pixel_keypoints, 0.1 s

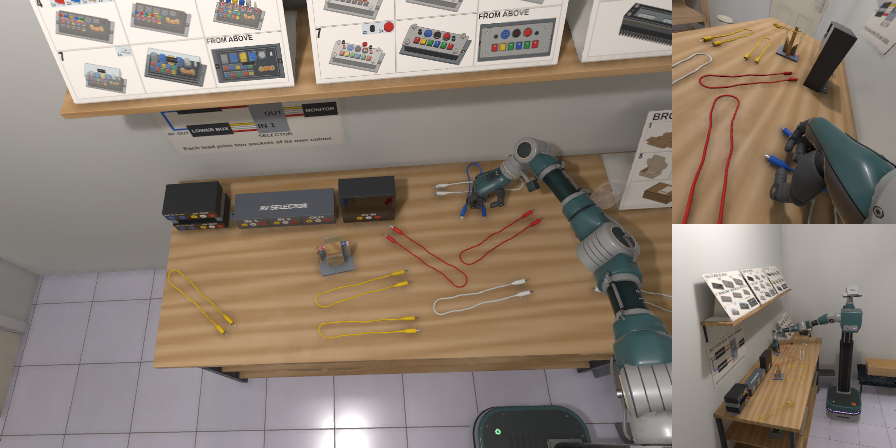R 442 -47 1363, 14 64 76, -99 8 11, 15, tips 17 25 106, 17 67 107, 6 43 74, -10 40 66, -21 39 59. Base. Camera 1276, -10 -41 -91

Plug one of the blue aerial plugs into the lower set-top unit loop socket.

R653434501651476502642477501t501501500i500498500m500500500r499500500l500500500 B500500500
